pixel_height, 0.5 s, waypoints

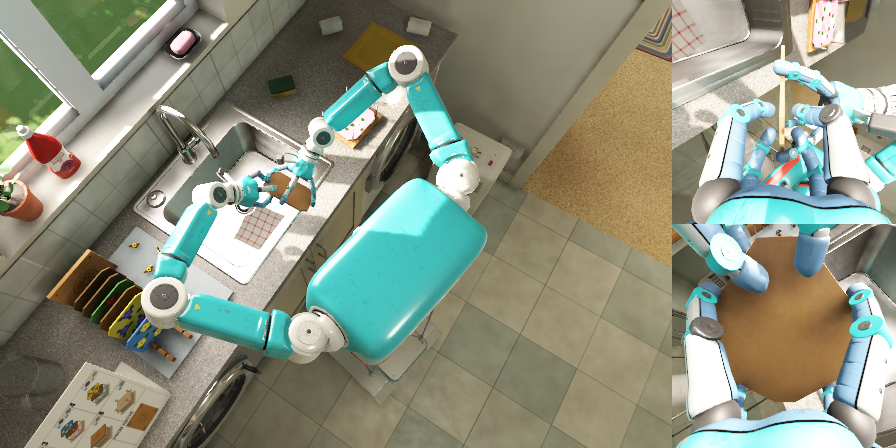R -176 1242 578, -50 69 -53, 13 66 74, 126, tips 0 -81 118, 80 0 118, 0 81 118, -81 0 117. L -227 1184 561, 54 72 44, -12 -44 89, 29, tips 0 21 123, 22 0 123, 0 -22 123, -21 0 123. Base. Camera 1438, -2 93 35, 100 3 0

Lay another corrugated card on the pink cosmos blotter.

R289189196500500499500t500505502i491500504m500492504r509500504 L245199286494516509499t500500500i500500500m500500500r500500500 B500500500
